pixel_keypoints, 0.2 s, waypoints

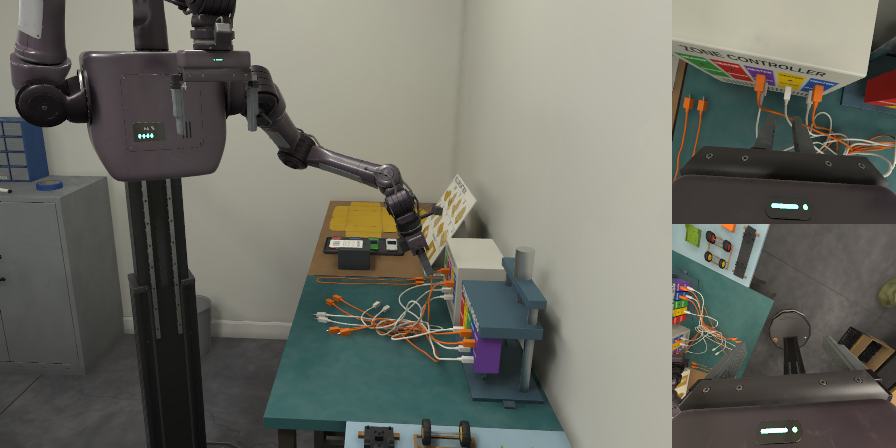R -199 -166 928, -1 96 29, -89 13 -44, 110. L 256 124 1534, 41 87 28, 3 30 -95, 24. Base. Camera 706, 0 -96 -29

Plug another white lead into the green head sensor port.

R377241500417350500342355500 L555511489575567499568560497 B500500500
